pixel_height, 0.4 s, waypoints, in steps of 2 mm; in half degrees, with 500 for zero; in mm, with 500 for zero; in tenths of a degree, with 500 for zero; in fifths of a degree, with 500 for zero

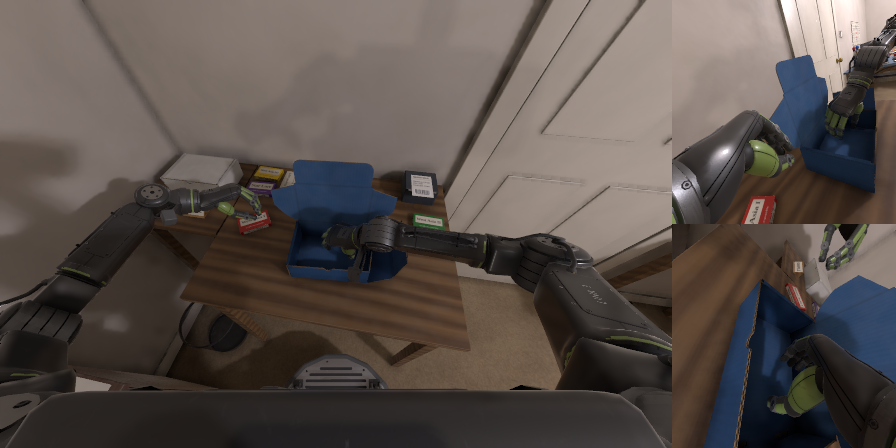R 12 599 359, 5 98 19, -88 -4 47, 57, tips 15 11 125, 21 83 125, 4 83 125, -12 83 122, -27 85 110. L -229 482 409, 59 81 -1, -65 46 -61, 2, tips 15 -38 125, 21 -56 125, 4 -56 125, -13 -56 122, -27 -59 109. Base. Head 0 52. Camera 1412, 0 79 61, 100 0 0

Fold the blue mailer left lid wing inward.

R336256387498514506501t500500500i500500500m500500500r500500500l500500500 L252206467474483483500t500500500i500500500m500501500r500500500l500500500 B500500500
